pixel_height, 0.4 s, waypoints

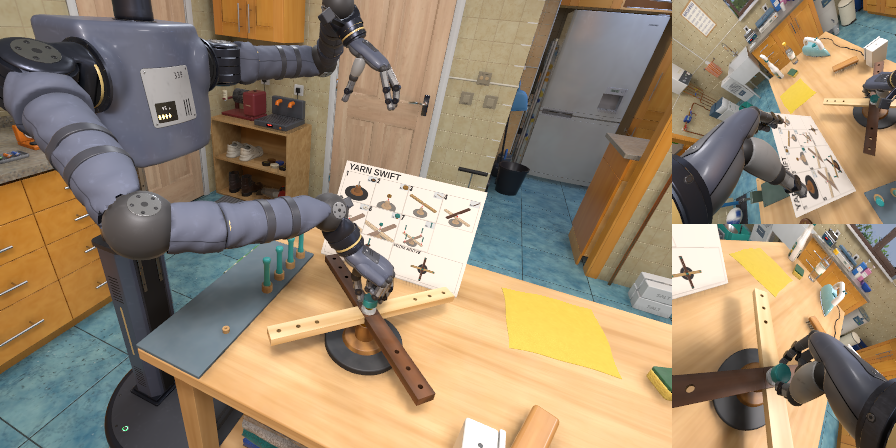R 118 512 593, 0 100 1, 98 0 -20, 13, tips 9 28 124, 17 67 125, 7 45 63, -10 42 57, -22 41 51. L 92 170 908, 0 100 0, -92 0 40, 96, tips 15 12 123, 21 -106 124, 4 -106 125, -13 -107 122, -28 -104 102. Base. Camera 648, 4 50 87, 100 -8 0

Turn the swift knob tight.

R369297136499547500487t513540482i505463481m500500500r499501499l500500500 L367100479 B500500500
